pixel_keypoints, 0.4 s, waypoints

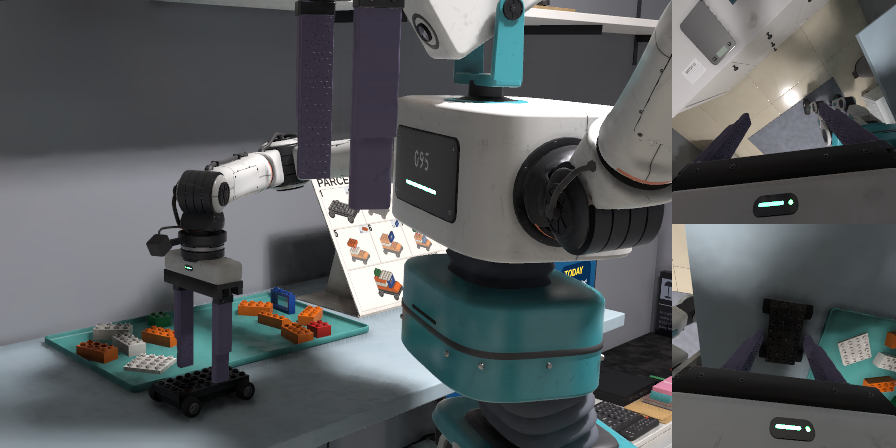R -197 209 1328, -3 98 18, -71 -15 69, 75. L 2 -34 610, -2 98 18, -27 -18 95, 128. Base. Camera 507, 2 -98 -18

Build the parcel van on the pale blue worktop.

R356529540375654539337632539 L508153499 B500500499
